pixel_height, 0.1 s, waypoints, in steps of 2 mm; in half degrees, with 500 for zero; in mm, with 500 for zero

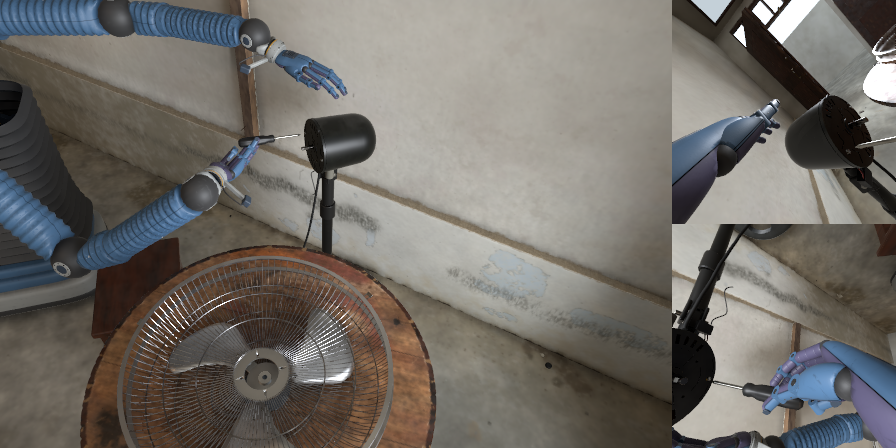R -184 781 1017, 55 -34 76, -29 78 55, 19, tips 15 25 144, 23 57 142, 6 61 142, -9 36 58. L -34 732 1157, 43 87 -22, -77 49 41, 6, tips 62 -120 84, 26 -136 133, 1 -146 137, -19 -135 133. Camera 1616, 3 73 68, 100 -5 0

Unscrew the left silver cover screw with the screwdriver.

R255143416500500499485t501516500i499493497m500490496r500500500 L311100442t500499500i500500500m500500500r501501501
